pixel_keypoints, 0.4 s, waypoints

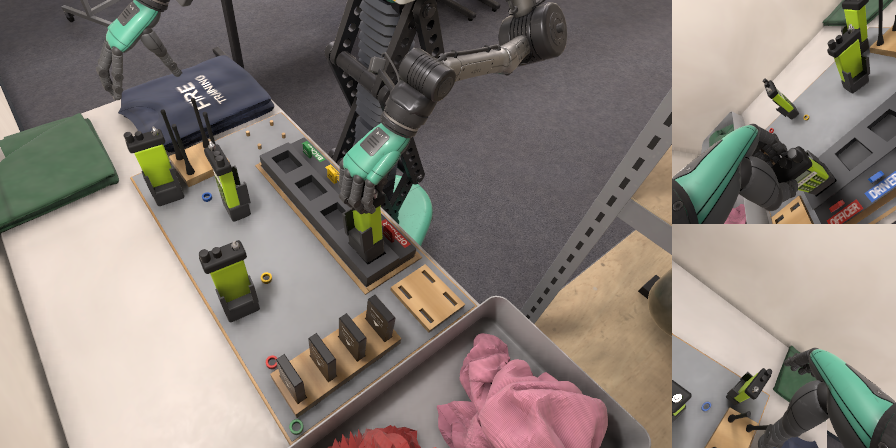R -353 -266 847, 0 62 79, -82 45 -35, 96, tips 15 -12 123, 21 106 124, 4 106 125, -13 107 122, -28 104 102. L 52 -52 777, 10 62 78, 86 -45 25, 26, tips 15 -25 124, 21 -66 125, 4 -66 125, -13 -64 122, -28 -63 110. Base. Camera 786, 0 -62 -79

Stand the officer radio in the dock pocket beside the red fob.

R287192500 L533378507541451504526463508t499474491i499515495m500508497r501505499l500499500 B500500500
